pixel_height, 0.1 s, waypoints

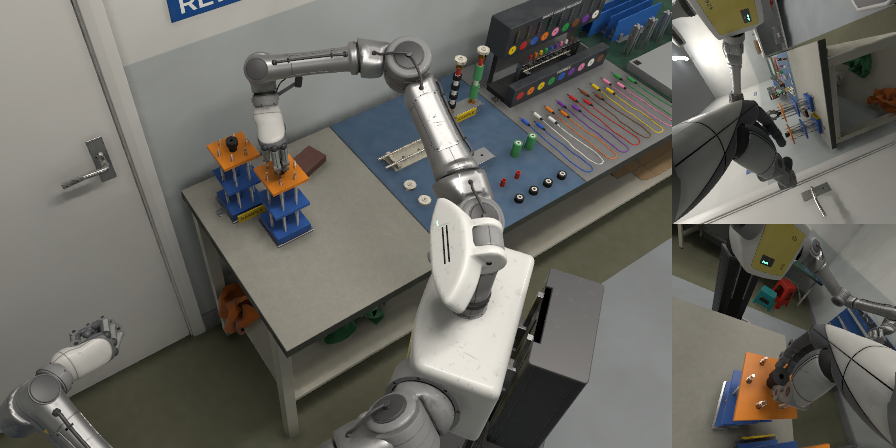R -131 1107 1090, 1 100 1, 17 0 -99, 24, tips 15 30 134, 26 70 135, 8 70 135, -11 46 60. L -473 1102 622, -30 34 89, -95 0 -32, 8, tips 17 -33 122, 18 -69 124, 7 -46 80, -11 -43 71. Base. Camera 1362, 1 78 63, 100 -1 0

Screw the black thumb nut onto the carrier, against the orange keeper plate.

R279161254500590500484t496510497i499494499m500497499r500499501 L095324260499500500501t500500500i500500500m500500500r500500500 B500500501
